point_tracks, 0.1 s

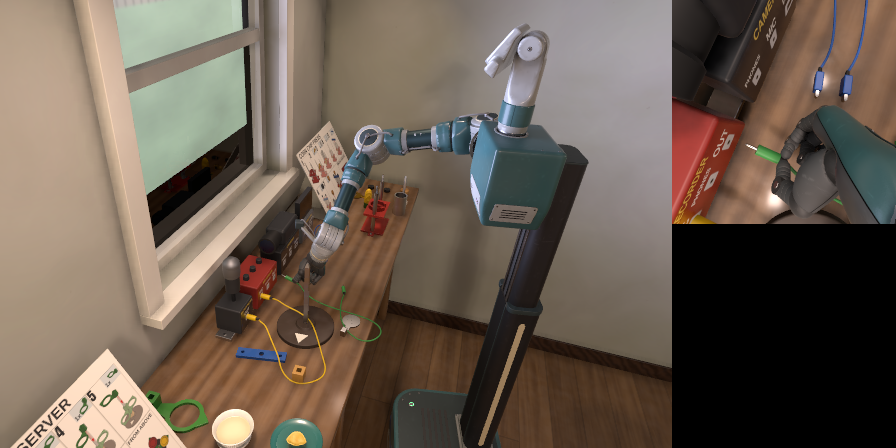R -134 192 1516, -61 79 4, 16 8 98, 0, tips 17 37 106, 19 54 108, 6 44 67, -10 41 60, -21 40 54. Base. Camera 1006, 6 -85 -52
0: (316.0, 253.5, 1.512)
1: (292.2, 283.4, 1.506)
2: (293.8, 283.1, 1.526)
3: (0.017, 0.037, 0.106)
4: (0.019, 0.054, 0.108)
5: (0.006, 0.044, 0.067)
6: (-0.010, 0.041, 0.060)
7: (-0.021, 0.040, 0.054)
base: (0.000, 0.000, 0.000)

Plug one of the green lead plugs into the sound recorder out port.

0: (315.4, 253.2, 1.512)
1: (292.0, 283.3, 1.506)
2: (293.6, 283.0, 1.526)
3: (0.017, 0.040, 0.105)
4: (0.019, 0.052, 0.107)
5: (0.006, 0.044, 0.068)
6: (-0.010, 0.041, 0.059)
